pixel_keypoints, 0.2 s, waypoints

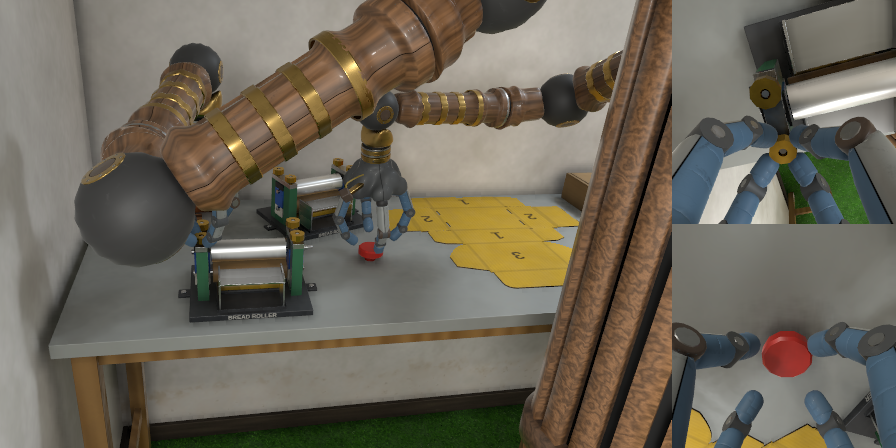R 81 24 1249, 1 86 50, -19 -49 85, 68, tips 0 -43 179, 44 0 179, 0 44 179, -44 0 179. L -236 17 1018, -7 91 41, 74 -23 63, 22, tips 0 21 178, 22 0 178, 0 -21 179, -20 0 179. Base. Camera 594, 6 -91 -41

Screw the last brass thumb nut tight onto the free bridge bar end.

R538441500541532498532499502t500500500i500500500m500500500r500500500 L364417500373512491358513510t500483490i476500485m500524485r524499485 B500500500
